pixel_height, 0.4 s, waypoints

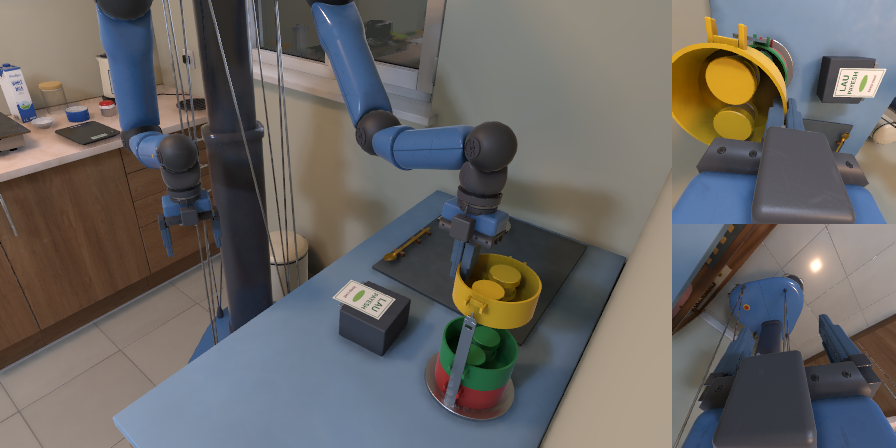R -305 577 814, 0 100 0, -93 0 -37, 94. L 232 471 604, -4 99 -10, -72 4 69, 7. Base. Camera 716, 1 53 85, 100 -3 0

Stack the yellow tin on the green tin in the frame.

R193244139 L456287205501500502493 B500500500
